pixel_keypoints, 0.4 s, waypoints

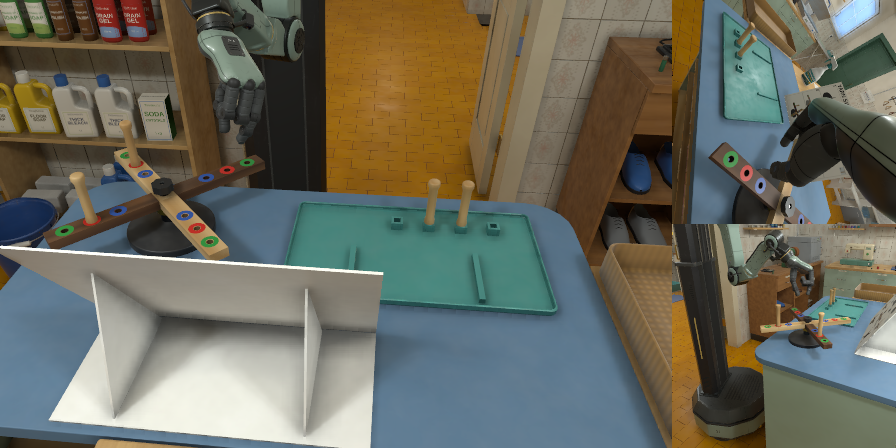R -185 -172 961, -23 88 41, 68 45 -58, 17, tips 19 31 149, 20 81 150, 8 52 90, -13 48 80. Camera 1480, 0 -79 -61

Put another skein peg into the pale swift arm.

R489278493468374489486383491t500500500i500500499m500500500r500500500
